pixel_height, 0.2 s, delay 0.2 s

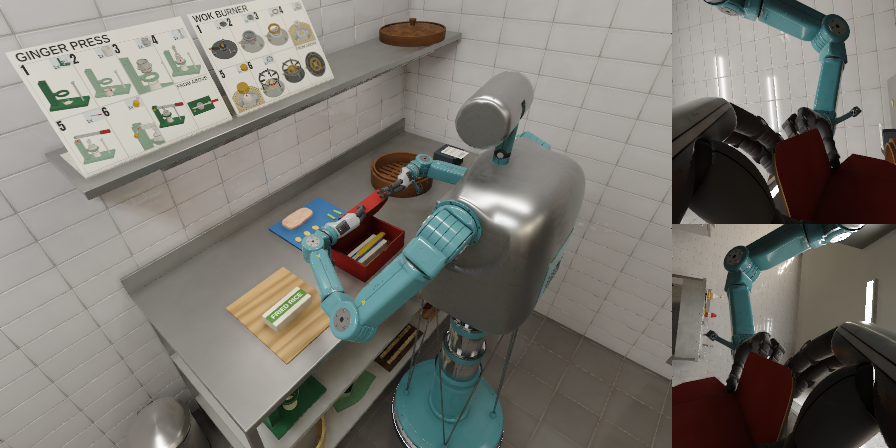R 120 787 1149, -92 34 -22, 2 -50 -86, 54, tips 13 13 124, 21 82 125, 4 82 126. L 7 788 1023, 11 34 93, -86 51 -9, 56, tips 14 -12 124, 22 -83 126, 4 -82 125. Base. Camera 1027, -4 62 78, 100 6 0

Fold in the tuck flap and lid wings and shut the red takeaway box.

R377189246475498487502t501499500i500499500m500500500 L346212245490504474501t499501500i500502499m500500500
